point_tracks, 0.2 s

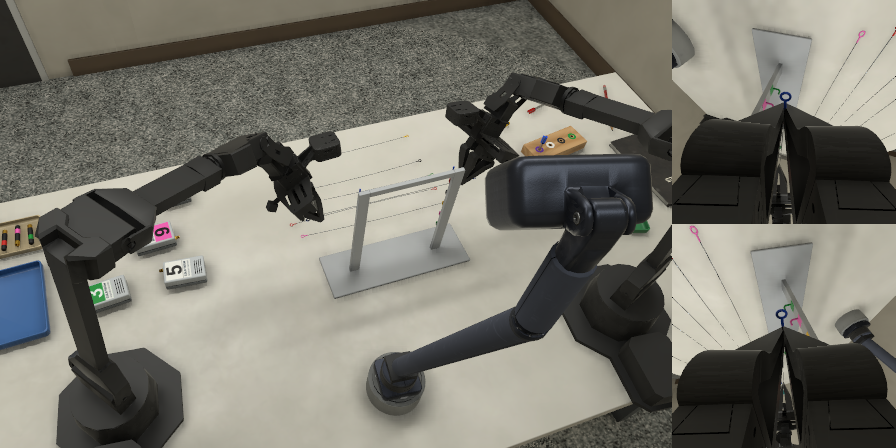R 246 -87 1132, -43 80 42, 37 57 -73, 0. L -29 -15 1074, 50 55 66, -31 -60 74, 0. Camera 1005, 4 -59 -80
0: (494.4, 124.7, 1.082)
1: (458.4, 175.7, 1.140)
2: (463.8, 181.0, 1.125)
10: (283.0, 175.9, 0.994)
11: (317.8, 212.0, 1.081)
12: (321.0, 218.4, 1.066)

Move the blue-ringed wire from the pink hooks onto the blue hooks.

0: (500.6, 108.7, 1.055)
1: (463.3, 161.6, 1.112)
2: (468.9, 166.9, 1.097)
10: (283.5, 159.9, 0.966)
11: (319.3, 198.0, 1.053)
12: (322.6, 204.4, 1.039)
